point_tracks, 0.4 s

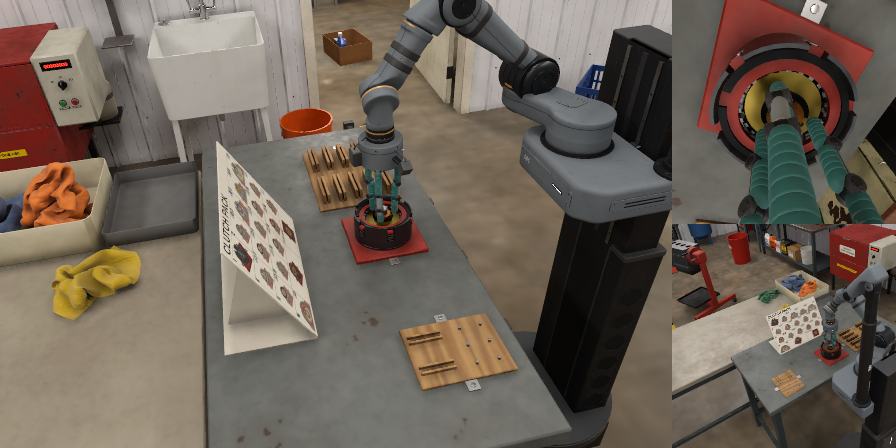R 113 -36 1344, 8 79 60, 23 -60 76, 46. Base. Camera 1753, -6 -80 -60
0: (380.2, 166.1, 1.271)
1: (379.1, 216.1, 1.319)
2: (383.7, 200.4, 1.369)
base: (0.000, 0.000, 0.000)

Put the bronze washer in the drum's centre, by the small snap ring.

0: (380.0, 150.8, 1.247)
1: (378.6, 203.5, 1.291)
2: (383.9, 185.9, 1.348)
